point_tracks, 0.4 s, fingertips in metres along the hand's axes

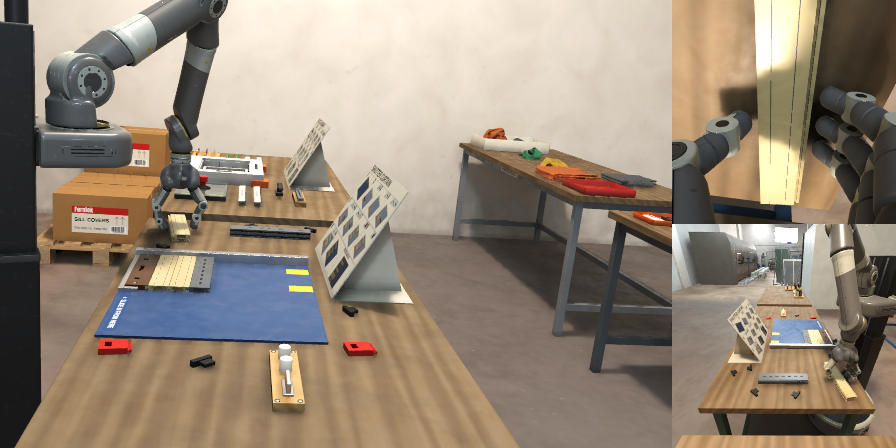R -464 -7 2086, -8 97 23, -96 -2 -27, 63, tips 0 -44 176, 30 42 179, 0 42 178, -30 43 178. Base. Camera 541, 9 -97 -23
0: (179.1, 180.5, 2.058)
1: (192.2, 220.8, 2.097)
2: (163.2, 220.3, 2.074)
3 thumb: (0.000, -0.044, 0.176)
4 index: (0.030, 0.042, 0.179)
5 middle: (0.000, 0.042, 0.178)
6 ring: (-0.030, 0.043, 0.178)
base: (0.000, 0.000, 0.000)

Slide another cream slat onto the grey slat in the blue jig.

0: (179.1, 180.6, 2.058)
1: (189.3, 220.8, 2.095)
2: (166.3, 220.4, 2.077)
3 thumb: (0.000, -0.034, 0.176)
4 index: (0.030, 0.031, 0.179)
5 middle: (0.000, 0.031, 0.178)
6 ring: (-0.030, 0.032, 0.178)
